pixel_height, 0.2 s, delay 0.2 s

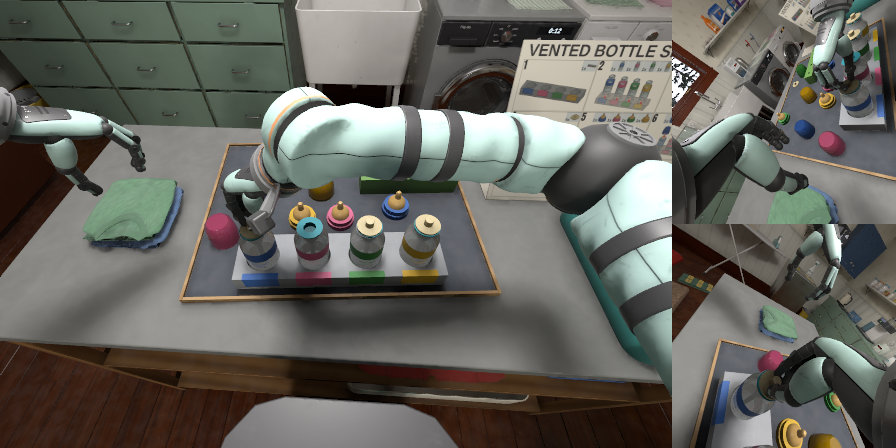R -129 344 255, -9 99 -8, -83 -3 56, 9, tips 13 27 105, 17 51 106, 3 45 104. L -302 277 285, 0 100 0, -63 0 -78, 46, tips 12 -10 105, 18 -68 105, 3 -69 105. Base. Head 3 45. Camera 491, -1 81 59, 100 1 0

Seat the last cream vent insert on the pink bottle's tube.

R254203171502520499519t500493500i500508500m500514501 L115174214t500501500i500500500m500499500 B500500500
